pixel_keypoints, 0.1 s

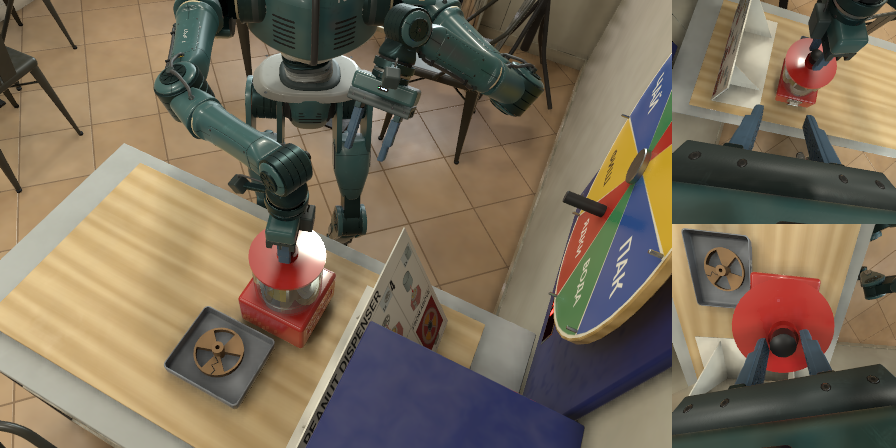R -87 38 912, -7 56 83, 15 -81 56, 42. L 53 -134 896, -30 88 37, -90 -39 20, 52. Base. Camera 1037, 6 -57 -82

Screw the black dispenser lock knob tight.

R450471500447554499454507502 L552285500 B500500500
